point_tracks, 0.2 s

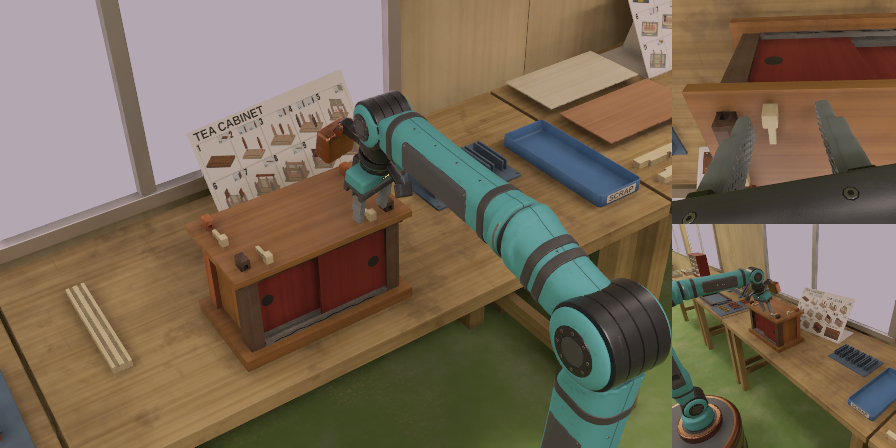R 63 -29 1687, -7 64 76, -73 49 -48, 50. Base. Camera 2042, -5 -80 -59
0: (376.2, 162.2, 1.595)
1: (382.6, 198.3, 1.703)
2: (355.6, 216.4, 1.670)
base: (0.000, 0.000, 0.000)

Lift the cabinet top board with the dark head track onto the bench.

0: (379.8, 173.4, 1.574)
1: (378.1, 199.6, 1.692)
2: (354.4, 221.8, 1.657)
